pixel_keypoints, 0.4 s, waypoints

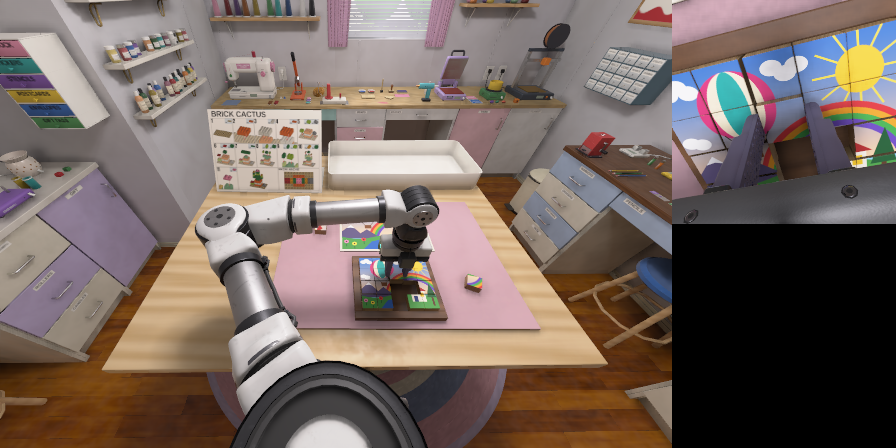R 159 124 615, 0 71 70, 100 1 0, 35. Base. Camera 576, 0 -71 -71

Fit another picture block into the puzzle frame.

R569525500546569500571569500 B500500500
